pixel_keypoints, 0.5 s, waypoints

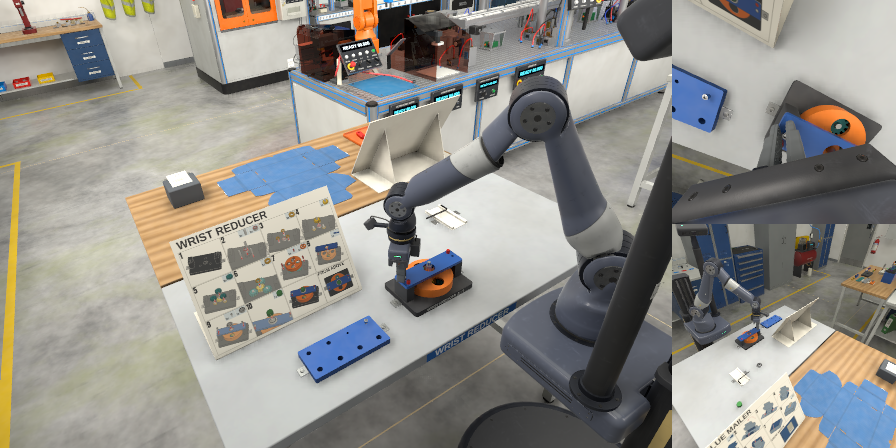R 167 132 1125, 8 82 56, 26 -56 78, 9. Base. Camera 834, -8 -83 -56

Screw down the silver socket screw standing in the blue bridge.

R566517503562575512570572494 B500500500
